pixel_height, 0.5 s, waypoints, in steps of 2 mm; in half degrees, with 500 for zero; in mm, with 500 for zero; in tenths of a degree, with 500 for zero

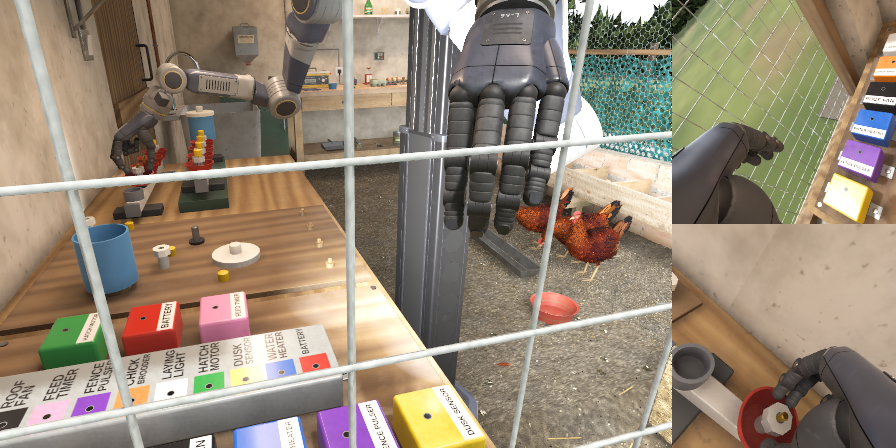R -508 269 1079, 0 100 1, -94 0 -35, 37, tips 15 21 124, 24 72 125, 6 72 125, -9 41 62, -22 40 57. L 109 111 341, 0 100 0, 37 0 93, 96, tips 15 12 123, 21 -106 124, 4 -106 125, -13 -107 122, -28 -104 102. Base. Camera 1221, -1 38 93, 100 2 0

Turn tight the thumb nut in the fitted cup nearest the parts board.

R137166475499393499487t500508500i500495500m500493500r500499503l501500502 L470189555
